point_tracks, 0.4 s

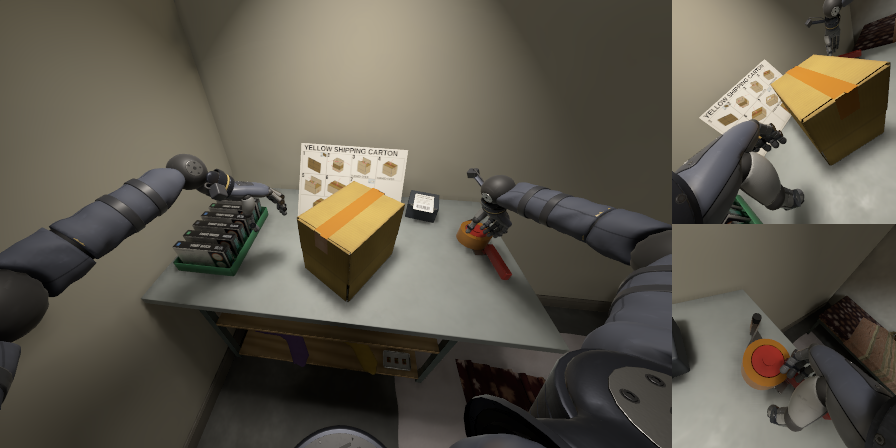R 477 17 758, -17 64 75, 95 -8 29, 50, tips 15 14 124, 21 79 125, 4 79 125, -12 79 121, -28 81 109. L -185 -14 625, 20 75 64, -73 55 -42, 73, tips 15 -4 124, 21 -90 125, 4 -92 125, -13 -94 122, -27 -96 107. Base. Head -19 41. Camera 1397, 0 -75 -66
0: (501.8, 202.9, 0.668)
1: (467.9, 229.0, 0.748)
2: (483.9, 227.2, 0.768)
3: (0.015, 0.014, 0.124)
4: (0.021, 0.079, 0.125)
5: (0.004, 0.079, 0.125)
6: (-0.012, 0.079, 0.121)
7: (-0.028, 0.081, 0.109)
10: (249.7, 180.6, 0.548)
11: (254.0, 227.1, 0.605)
12: (282.3, 209.2, 0.644)
13: (0.015, -0.004, 0.124)
14: (0.021, -0.090, 0.125)
15: (0.004, -0.092, 0.125)
16: (-0.013, -0.094, 0.122)
17: (-0.027, -0.096, 0.107)
base: (0.000, 0.000, 0.000)
head: (-0.332, 0.722)

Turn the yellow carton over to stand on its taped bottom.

0: (481.1, 196.3, 0.688)
1: (447.0, 222.2, 0.752)
2: (458.7, 220.6, 0.788)
10: (244.2, 192.8, 0.539)
11: (263.4, 237.7, 0.590)
12: (277.1, 216.8, 0.639)
13: (0.015, -0.015, 0.124)
14: (0.021, -0.083, 0.125)
15: (0.004, -0.086, 0.125)
16: (-0.013, -0.085, 0.122)
17: (-0.027, -0.087, 0.109)
